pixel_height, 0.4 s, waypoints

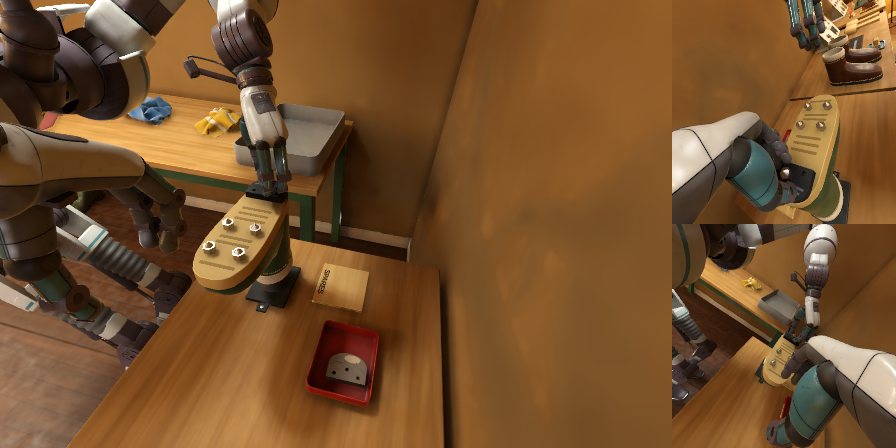R -200 238 211, -1 100 0, 22 0 98, 72, tips 21 12 153, 30 105 155, 6 104 154. L -120 330 531, 0 100 0, -53 0 85, 30, tips 22 -33 153, 33 -83 154, 9 -83 155. Camera 632, 3 64 77, 100 -5 0

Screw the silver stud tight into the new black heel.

R121265394500500500499t500499500i500500500m500500500 L266179302500444499501t499500500i500499501m500500500
